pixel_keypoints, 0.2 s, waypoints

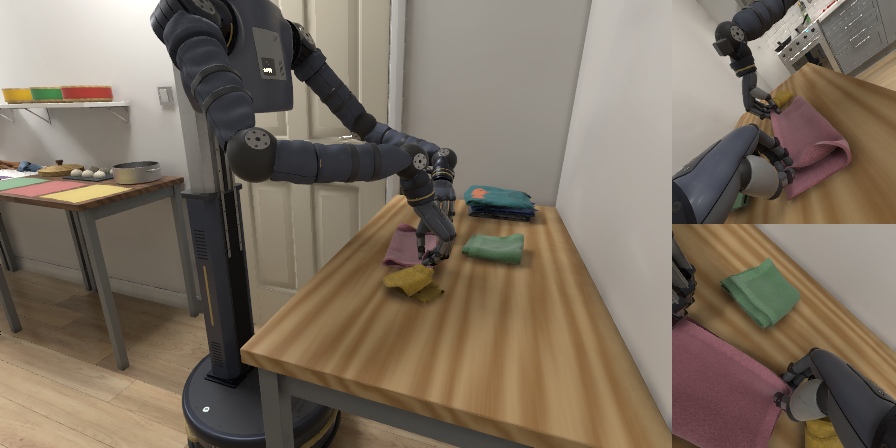R 201 72 839, -26 85 46, 92 36 -16, 0, tips 16 42 123, 22 56 126, 4 55 124, -12 51 122, -27 52 109. L 262 9 1019, -7 100 7, 30 -4 95, 0, tips 17 -41 123, 21 -58 125, 4 -55 124, -12 -52 121, -27 -54 109. Base. Camera 1172, -2 -95 -32

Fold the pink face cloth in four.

R608477500t501510496i499492497m500499500r500500500l500500500 L598437498594502498594503506t499495499i499506499m500500500r500499500l500500500 B500500500
